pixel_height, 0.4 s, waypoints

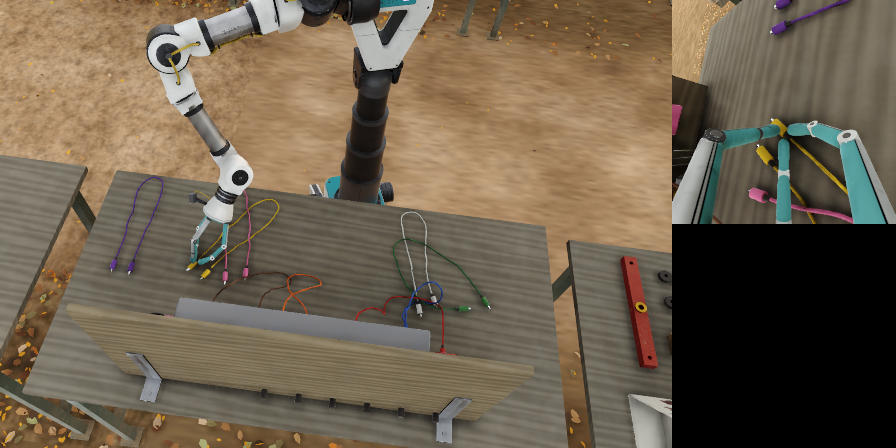R -332 1408 741, -42 71 -57, 42 71 57, 12, tips 0 -13 199, 11 6 200, -11 6 199. Base. Camera 1426, 5 85 53, 100 -5 0

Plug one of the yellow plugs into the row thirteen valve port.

R195259012500500500498t500497500i494497497m507497498 B500501500
